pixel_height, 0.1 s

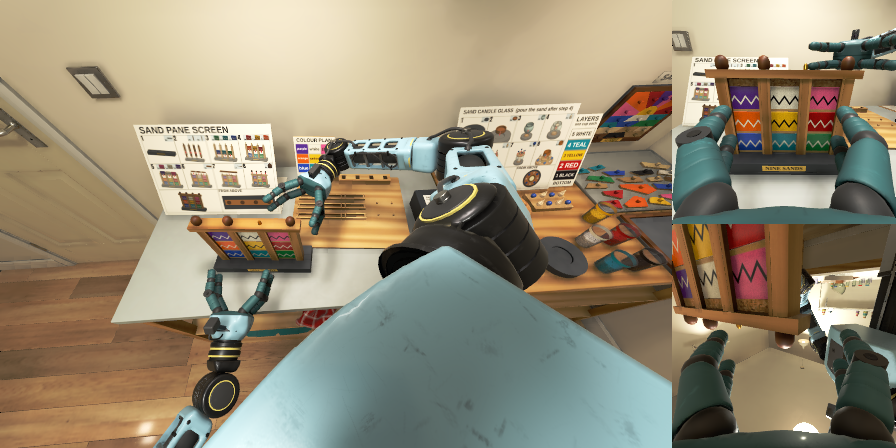R -104 421 319, -51 9 -85, 86 0 -52, 112, tips 19 -66 131, 19 66 131, -19 66 131, -19 -66 131. L -224 510 197, 1 -8 100, 100 0 -1, 110, tips 19 63 131, 19 -63 131, -19 -63 131, -19 63 131. Base. Head -49 55. Camera 659, 0 82 57, 100 0 0

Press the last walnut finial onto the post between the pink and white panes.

R286199258503515504500t500500500i500500500m500499500r500500500 L241276149500500500499i500500500m500500499r500500500 B500500500
